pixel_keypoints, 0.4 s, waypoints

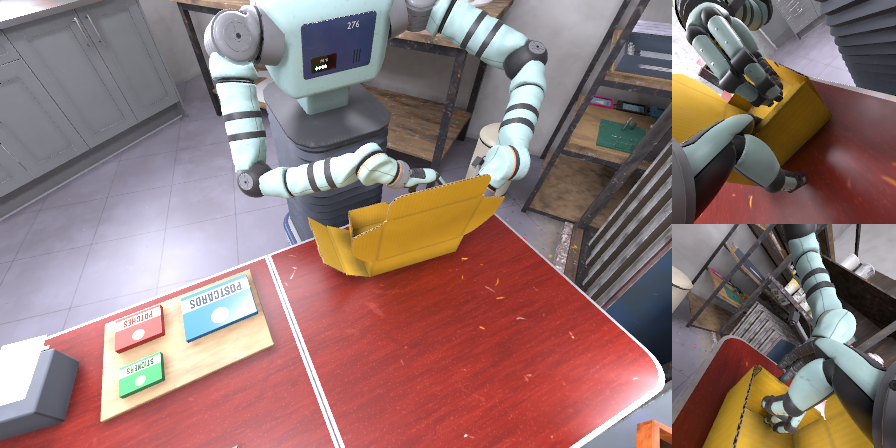R 235 -70 788, 42 57 70, 90 -35 -26, 34, tips 13 13 104, 18 66 105, 4 54 105. L 283 1 808, 5 66 75, 95 -26 18, 40, tips 13 -13 104, 18 -66 105, 3 -66 105. Base. Camera 636, -5 -66 -75

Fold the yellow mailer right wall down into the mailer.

R581404497580462499604448497t501500500i500499500m500511500 L620446501620493501596504500t500500500i500500501m500500500 B500500500
